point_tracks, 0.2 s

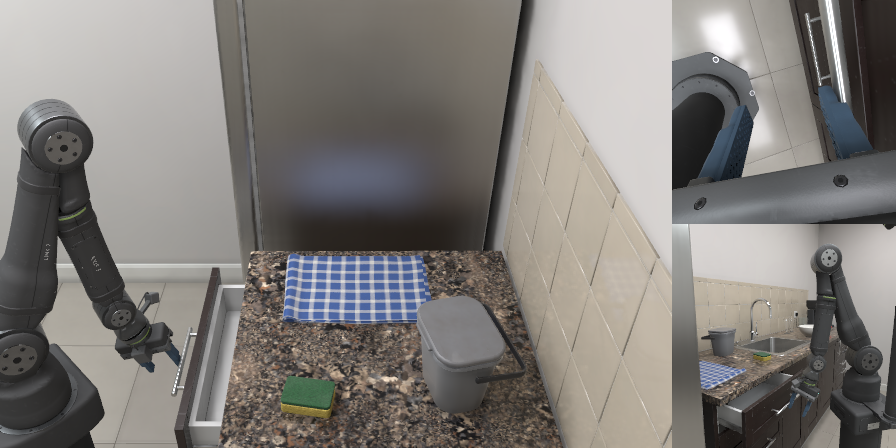R -389 316 1542, 28 66 70, 96 -23 -17, 59. Camera 1949, 0 -81 -58
0: (137.8, 333.9, 1.458)
1: (147.3, 365.8, 1.549)
2: (179.3, 359.1, 1.536)

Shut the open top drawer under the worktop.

0: (151.9, 337.4, 1.461)
1: (166.4, 368.0, 1.554)
2: (197.2, 359.0, 1.535)
